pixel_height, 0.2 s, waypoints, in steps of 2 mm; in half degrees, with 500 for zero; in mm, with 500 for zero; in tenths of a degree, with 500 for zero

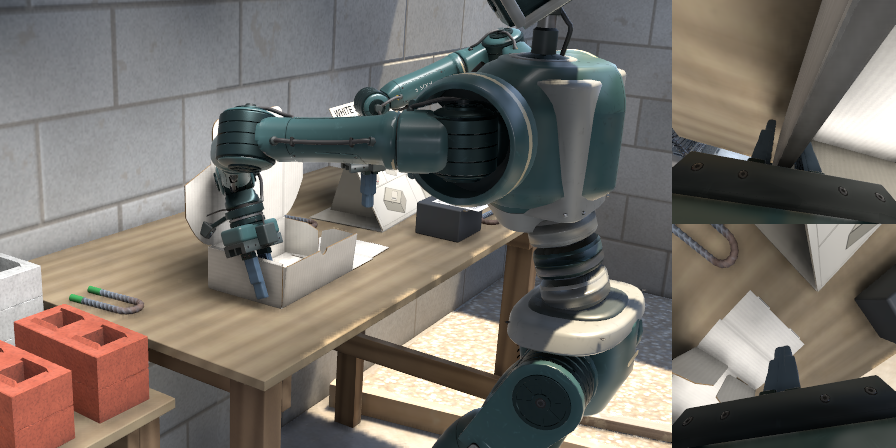R 87 517 1816, 1 100 5, 89 -3 45, 0. L -100 590 1472, 31 91 -28, 53 9 84, 24. Base. Camera 1398, 1 30 95, 100 -4 0

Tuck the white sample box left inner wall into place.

R374204434500481499500 L267297397495501494500 B500500500
